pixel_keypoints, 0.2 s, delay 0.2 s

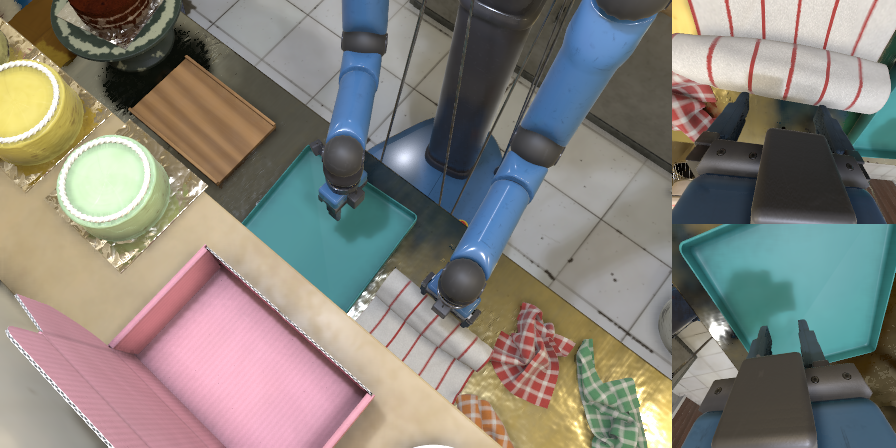R 14 -39 1230, 1 37 93, -69 68 -27, 40. L 231 168 1191, 6 32 95, -74 -62 25, 94. Base. Camera 2078, -5 -33 -94

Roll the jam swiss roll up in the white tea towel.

R506435500 L613607495584597495627650495
